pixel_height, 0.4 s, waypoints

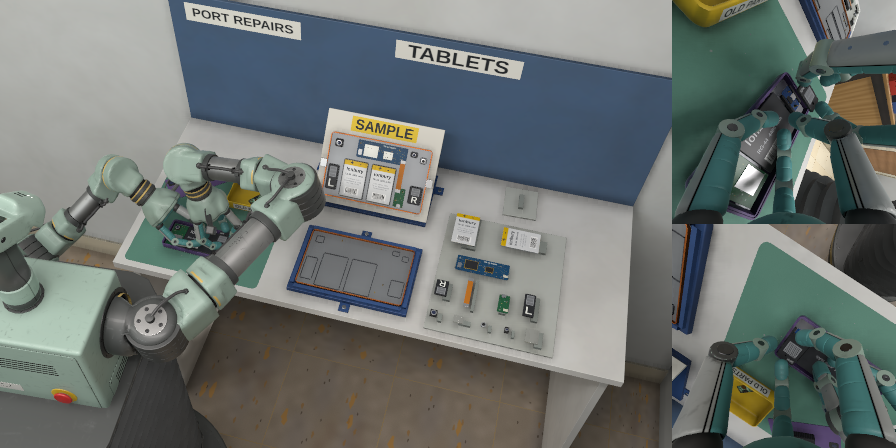R -249 1446 1080, 26 96 -7, -93 28 26, 29, tips 0 -17 145, 23 10 146, -23 9 147. L -311 1472 1099, 75 59 -30, 54 -81 -23, 14, tips 0 15 147, 14 -8 147, -13 -7 147. Base. Camera 1499, 0 79 61, 100 0 0

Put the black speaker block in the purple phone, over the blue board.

R225239039500500500486t500500500i492499497m508499497 L200238011500500502534i511480504m484473504 B500500500
